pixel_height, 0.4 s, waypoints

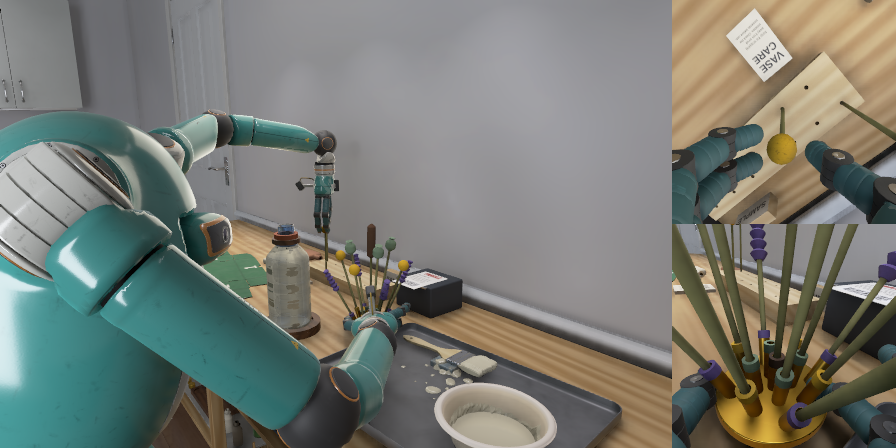R 70 413 963, 6 21 98, 99 -14 -3, 89, tips 0 -56 150, 12 76 146, -12 24 146. L -39 283 1319, -2 100 -3, 19 3 98, 30, tips 0 24 146, 12 -23 147, -12 -23 147. Base. Camera 447, -1 21 98, 100 3 0

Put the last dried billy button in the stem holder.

R372316033500500500485t500504501i500500500m500495498 L324226162500500500501t500500500i500500500m500501500
